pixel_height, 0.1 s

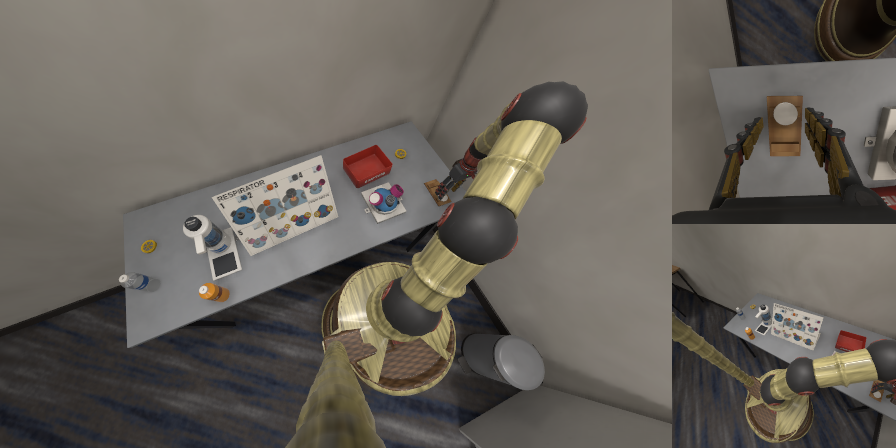R 507 869 558, 0 100 0, -93 0 -38, 68. Base. Camera 936, 0 91 41, 100 0 0

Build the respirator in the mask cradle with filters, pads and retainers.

R445192054 B500500500
